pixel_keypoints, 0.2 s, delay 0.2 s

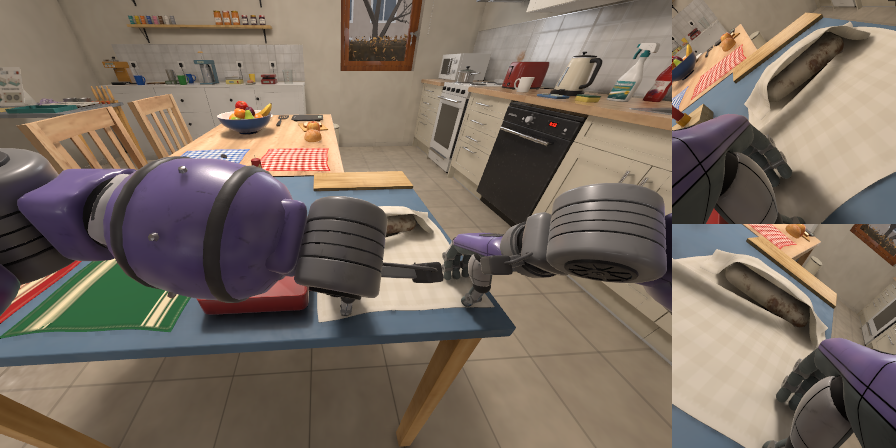R 214 107 403, 1 81 58, -7 -58 81, 40, tips 15 19 124, 21 74 125, 4 75 125, -13 75 122. L 13 117 389, 0 81 58, 7 58 -81, 40, tips 15 -19 124, 21 -74 125, 4 -74 125, -12 -75 122. Base. Camera 334, 0 -82 -57

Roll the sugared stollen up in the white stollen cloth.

R645510507628611513613574500t500504500i500496500m500496500r500496500 L509523508508626513505585502t500497500i500503500m500504500r500504500 B500500500
